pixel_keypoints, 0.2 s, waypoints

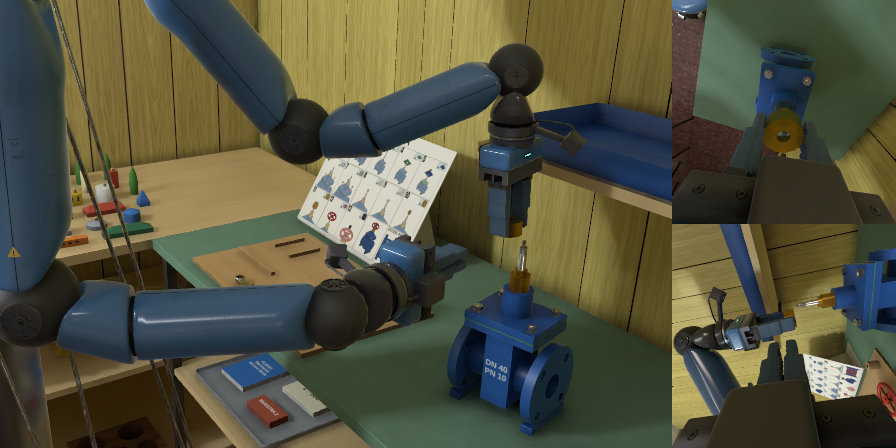R 152 44 1006, 69 -25 68, -2 93 36, 7. L 256 -3 1144, 4 93 36, 69 -29 67, 40. Base. Camera 1497, 2 -93 -37

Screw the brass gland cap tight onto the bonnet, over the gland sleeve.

R557591500616532499614565501 L693381489694491490676507490
